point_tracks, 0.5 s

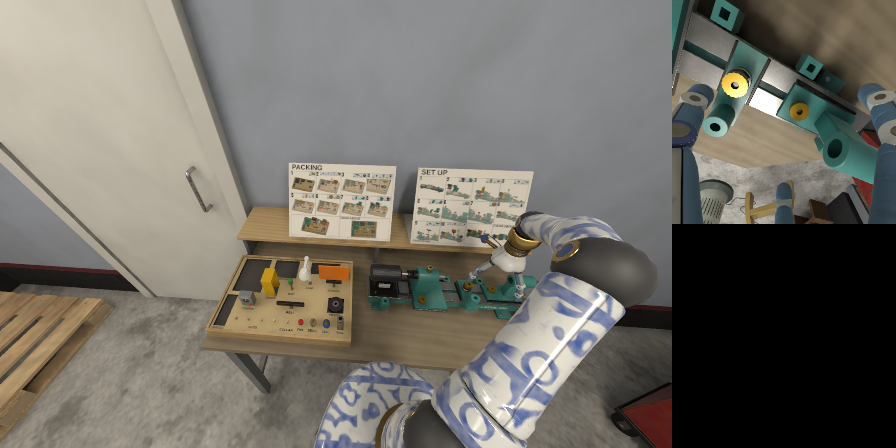R 539 185 764, 7 73 68, 99 0 -10, 142, tips 0 -77 149, 69 40 147, -69 40 147. Base. Head 4 42. Camera 812, 0 -74 -67
0: (509.5, 255.3, 0.682)
1: (468.1, 276.8, 0.772)
2: (518.8, 278.0, 0.755)
3: (0.000, -0.077, 0.149)
4: (0.069, 0.040, 0.147)
5: (-0.069, 0.040, 0.147)
base: (0.000, 0.000, 0.000)
head: (0.068, 0.733)

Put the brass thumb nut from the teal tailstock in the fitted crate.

0: (509.5, 255.3, 0.682)
1: (471.2, 276.8, 0.771)
2: (515.6, 277.9, 0.756)
3: (0.000, -0.068, 0.147)
4: (0.059, 0.034, 0.147)
5: (-0.059, 0.034, 0.147)
base: (0.000, 0.000, -0.001)
